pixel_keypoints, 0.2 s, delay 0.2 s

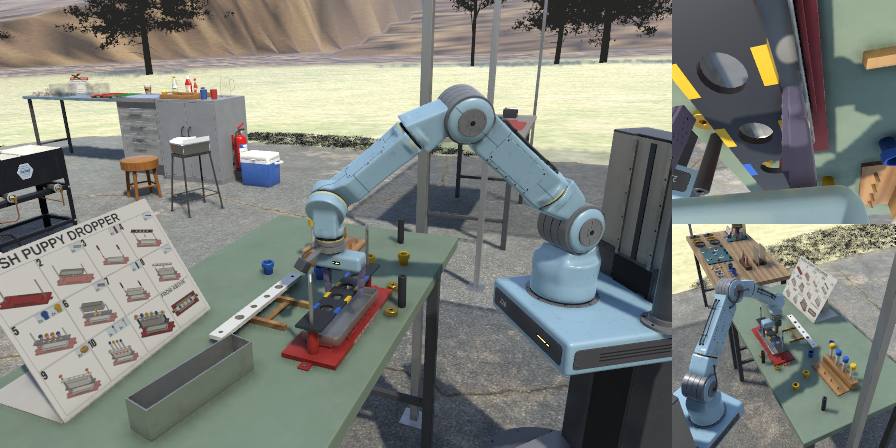R -12 139 1149, 2 94 34, -91 -12 39, 66. Camera 596, -2 -94 -33

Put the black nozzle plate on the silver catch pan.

R491502497511583497476573497
